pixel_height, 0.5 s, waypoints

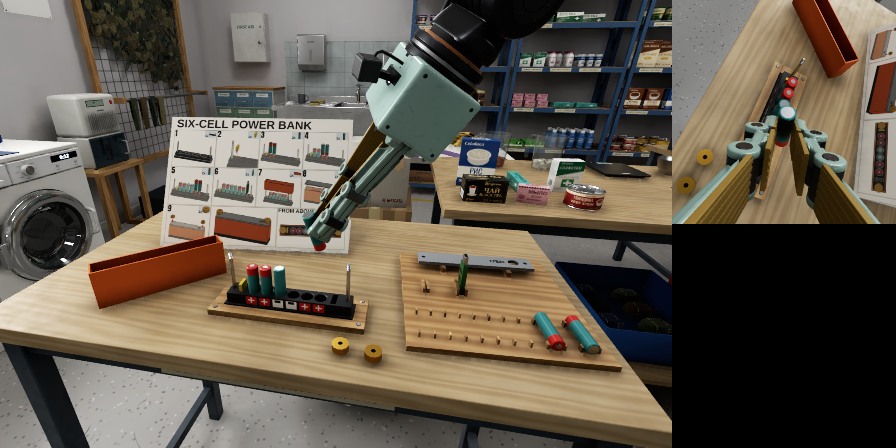R -14 196 466, -53 83 18, -4 -23 97, 16. Base. Camera 363, 0 40 92, 100 -1 0

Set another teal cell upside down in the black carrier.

R305257101479519530484 B499500500
